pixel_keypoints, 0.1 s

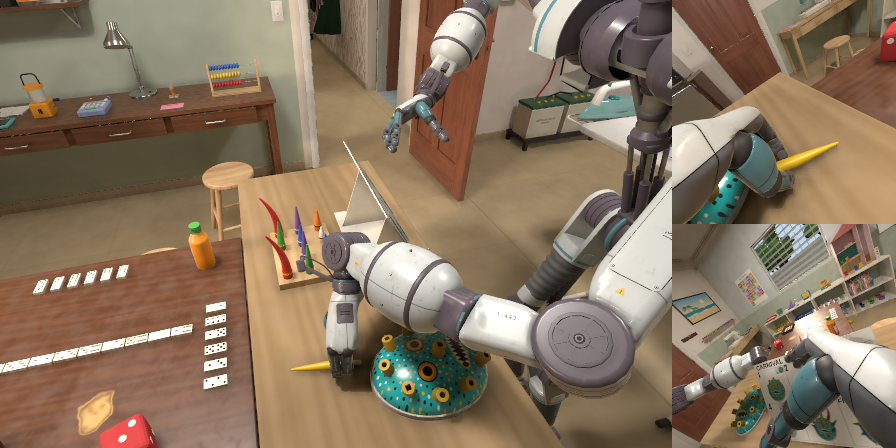R 227 -229 1071, 19 86 -47, -98 15 -14, 119, tips 21 -14 152, 30 130 154, 6 130 154. L 1 304 867, -5 81 59, -8 -59 80, 8, tips 22 -38 153, 23 -79 155, 9 -54 93. Base. Camera 1541, -4 -80 -60

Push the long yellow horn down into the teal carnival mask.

R569326500t500500500i500500500m500500500 L502651501499698498500710504t500496500i500505500m500500500 B500500500
